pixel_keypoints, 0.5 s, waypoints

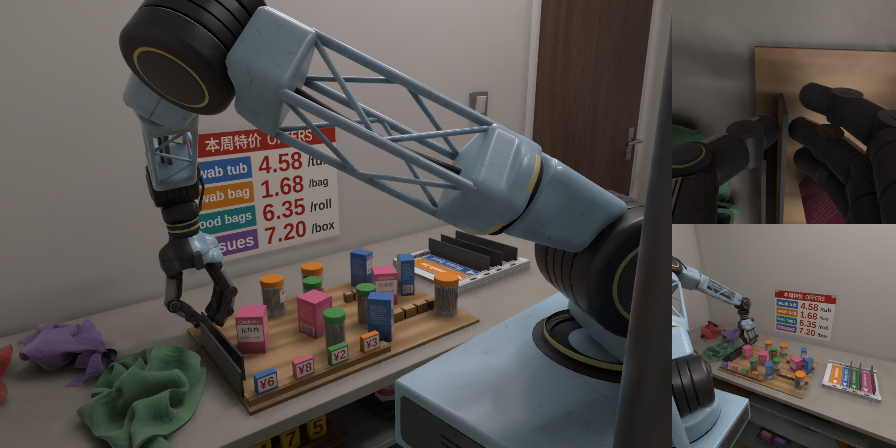R -268 183 999, 12 94 32, 84 -27 47, 6, tips 0 -16 176, 30 20 178, 0 14 179, -30 20 178. Camera 499, -4 -96 -28

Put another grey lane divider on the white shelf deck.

R356554492361639491377630494t500497500i500498500m500503500r500498500
